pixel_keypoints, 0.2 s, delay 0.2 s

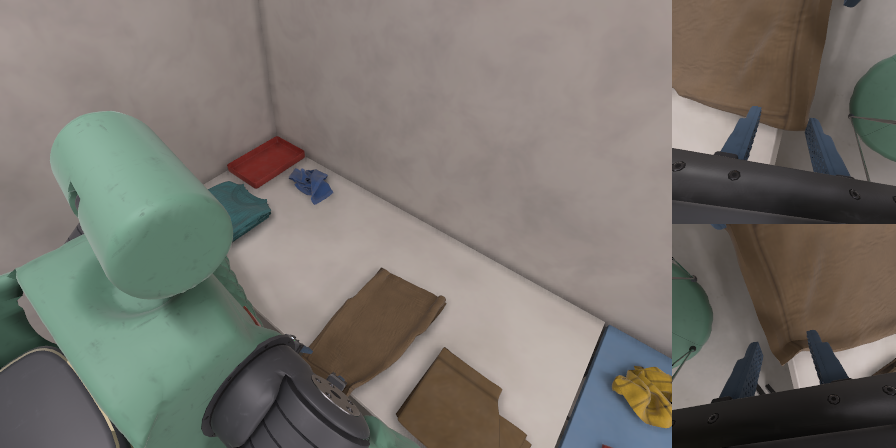R -4 463 1024, 21 21 96, 56 -83 6, 50. L -100 400 1081, 47 38 80, -57 82 -6, 50. Base. Camera 1124, 0 -68 -73

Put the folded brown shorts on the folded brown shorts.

R485763489490761491503729490 L439696490458714491470685490 B500500500
